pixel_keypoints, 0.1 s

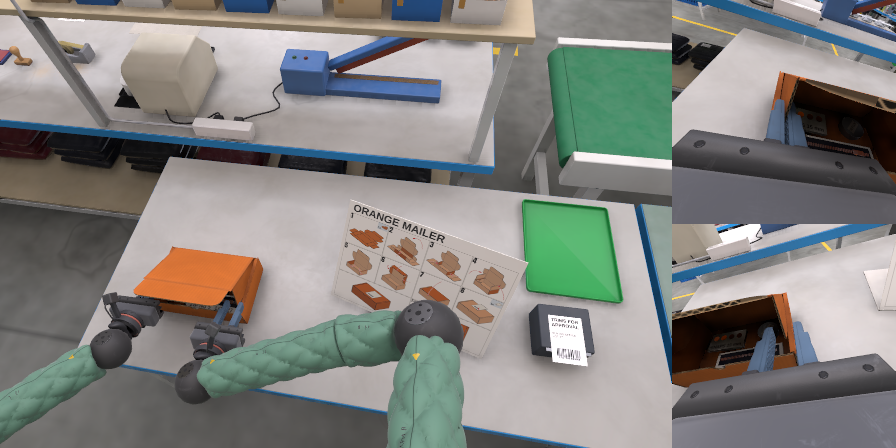R -254 206 1075, 18 -60 78, 98 11 -15, 25. L -474 155 1145, 18 -62 77, 98 10 -15, 2. Base. Camera 1125, -6 -52 -85

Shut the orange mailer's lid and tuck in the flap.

R386687466397630476415631474 L296639501324587501318585500 B500500500
